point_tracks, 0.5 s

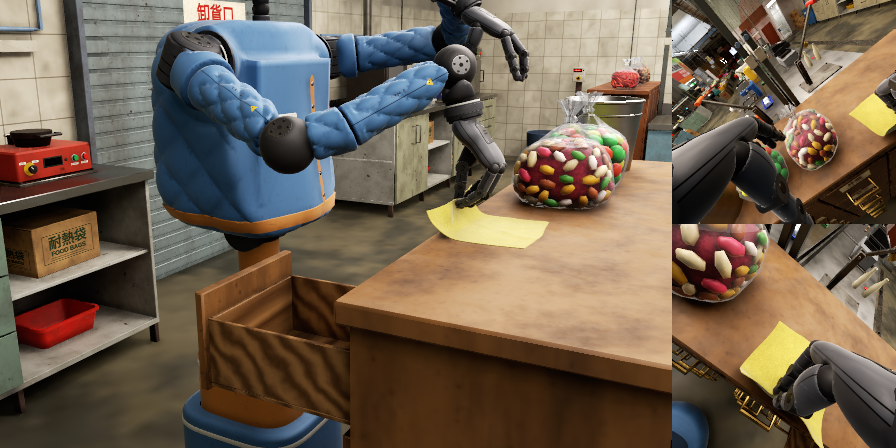R 222 -45 1162, -33 85 41, 81 48 -33, 0, tips 16 37 125, 24 48 124, 6 48 126, -13 47 121. L 311 -304 1369, 1 97 26, -88 -12 47, 96, tips 17 13 122, 29 -106 123, 6 -107 125, -18 -107 121. Camera 1328, -1 -97 -25
0: (494.5, 133.7, 1.112)
1: (459.6, 194.2, 1.165)
2: (469.8, 199.6, 1.158)
3: (0.016, 0.037, 0.125)
4: (0.024, 0.048, 0.124)
5: (0.006, 0.048, 0.126)
6: (-0.013, 0.047, 0.121)
10: (491.8, 10.5, 1.338)
11: (461.2, 72.3, 1.396)
12: (517.6, 73.0, 1.342)
13: (0.017, 0.013, 0.122)
14: (0.029, -0.106, 0.123)
15: (0.006, -0.107, 0.125)
16: (-0.018, -0.107, 0.121)

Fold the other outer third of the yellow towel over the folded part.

0: (533.3, 151.1, 1.089)
1: (483.8, 202.6, 1.148)
2: (493.0, 210.1, 1.143)
3: (0.018, 0.053, 0.119)
4: (0.023, 0.041, 0.121)
5: (0.006, 0.045, 0.123)
10: (492.0, 10.6, 1.339)
11: (461.4, 72.4, 1.396)
12: (517.7, 73.0, 1.342)
